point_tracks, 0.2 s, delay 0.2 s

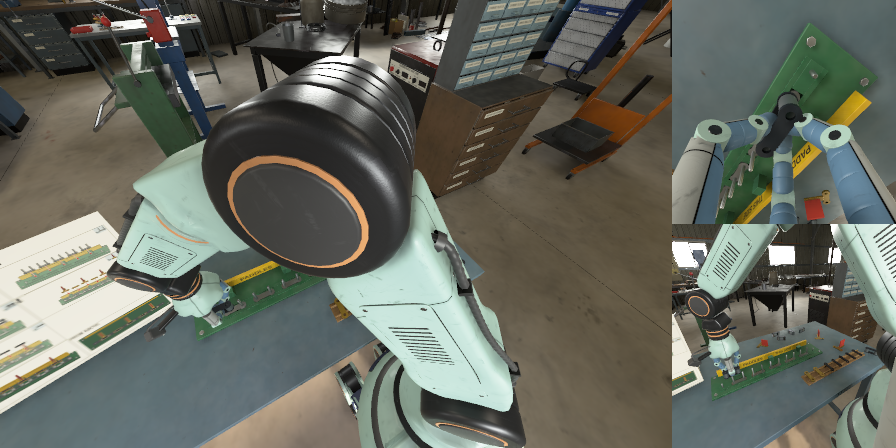R -284 201 541, -3 58 82, -50 -72 49, 0, tips 0 -14 145, 5 2 146, -5 2 145. Base. Head -28 52. Camera 643, 0 -62 -79
0: (193.2, 289.4, 0.443)
1: (218.5, 309.9, 0.536)
2: (216.5, 302.3, 0.546)
3: (0.000, -0.014, 0.145)
4: (0.005, 0.002, 0.146)
5: (-0.005, 0.002, 0.145)
base: (0.000, 0.000, 0.000)
head: (-0.489, 0.907)

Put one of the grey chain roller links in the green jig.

0: (182.2, 290.8, 0.458)
1: (208.3, 310.5, 0.551)
2: (206.4, 301.1, 0.563)
3: (0.000, -0.001, 0.138)
4: (-0.014, -0.008, 0.132)
5: (0.013, -0.008, 0.132)
